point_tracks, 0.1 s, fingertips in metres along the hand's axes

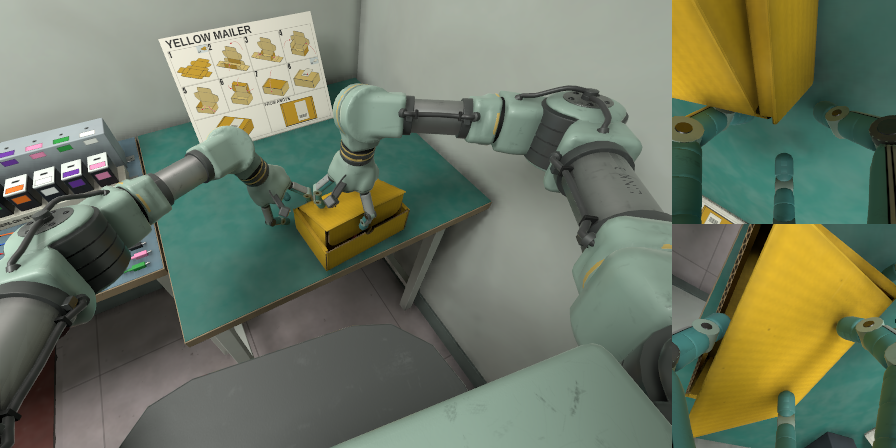R 26 -42 688, -6 53 84, -53 -74 42, 95, tips 0 -56 147, 47 30 146, -46 30 146. L -103 -42 771, 36 38 85, -43 88 -21, 56, tips 0 36 146, 31 -18 147, -31 -18 147. Base. Head -19 52. Camera 1420, 0 -62 -79
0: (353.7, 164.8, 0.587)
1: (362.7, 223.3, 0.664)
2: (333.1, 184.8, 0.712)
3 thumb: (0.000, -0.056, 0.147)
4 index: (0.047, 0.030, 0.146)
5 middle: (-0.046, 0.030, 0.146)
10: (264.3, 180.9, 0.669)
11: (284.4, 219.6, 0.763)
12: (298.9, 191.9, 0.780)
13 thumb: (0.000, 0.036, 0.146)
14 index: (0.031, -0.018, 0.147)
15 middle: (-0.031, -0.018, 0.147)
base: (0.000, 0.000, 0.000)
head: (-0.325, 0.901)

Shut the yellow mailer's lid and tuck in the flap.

0: (353.7, 166.9, 0.591)
1: (361.4, 222.6, 0.669)
2: (335.9, 190.1, 0.713)
3 thumb: (0.000, -0.050, 0.147)
4 index: (0.041, 0.023, 0.146)
5 middle: (-0.041, 0.024, 0.146)
10: (264.5, 180.9, 0.669)
11: (284.4, 219.7, 0.763)
12: (299.2, 191.7, 0.780)
14 index: (0.033, -0.018, 0.147)
15 middle: (-0.032, -0.018, 0.146)
